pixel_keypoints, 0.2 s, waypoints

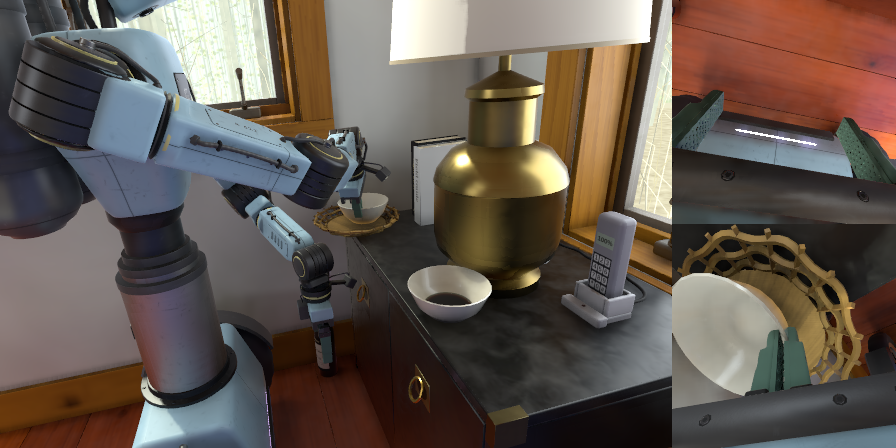R 59 -33 1052, 18 73 66, -19 69 -70, 3. L -32 274 939, 8 93 36, 23 34 -91, 110. Camera 955, -8 -93 -36

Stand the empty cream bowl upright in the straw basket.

R514425499522476497521483503 L480607500
